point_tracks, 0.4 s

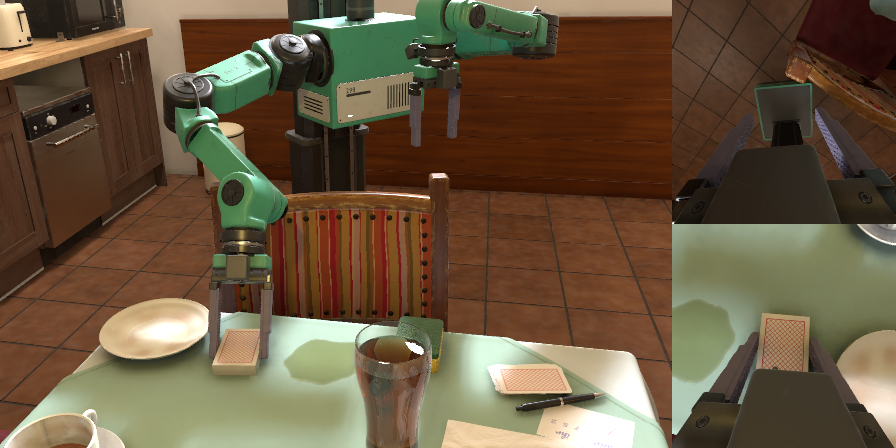R -141 183 943, -1 98 -19, -100 0 7, 61. L 192 -173 1269, 3 91 40, -85 24 -48, 80. Camera 557, -3 -92 -40
0: (241.4, 266.9, 0.966)
1: (265.7, 349.6, 0.940)
2: (210.5, 348.8, 0.946)
10: (435.2, 72.6, 1.221)
11: (413.1, 139.1, 1.245)
12: (452.7, 130.1, 1.293)

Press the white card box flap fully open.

0: (249.0, 241.9, 0.957)
1: (273.0, 324.4, 0.930)
2: (219.9, 324.3, 0.935)
10: (432.7, 73.3, 1.206)
11: (408.7, 138.0, 1.213)
12: (441.9, 137.8, 1.259)
